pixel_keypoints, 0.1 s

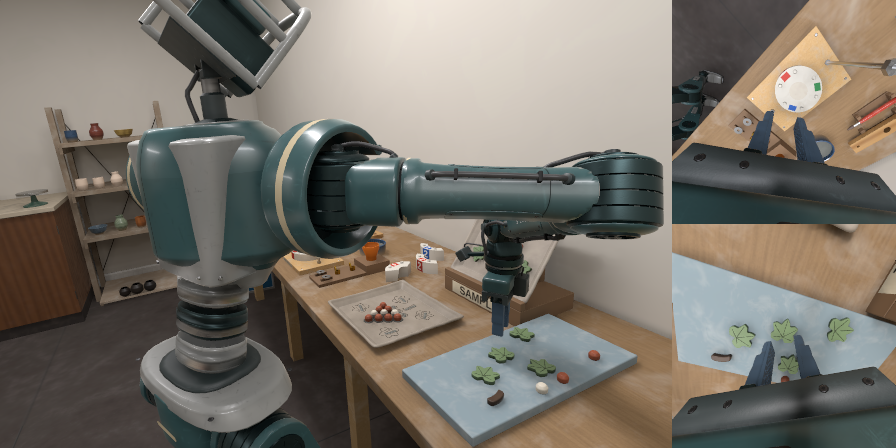R 329 202 793, 8 96 28, 58 -27 77, 29. L -135 -68 1404, 9 96 27, 52 -28 80, 30. Base. Camera 528, -8 -96 -27

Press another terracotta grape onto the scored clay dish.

R699581439692677440697658443 L457420500 B500500500
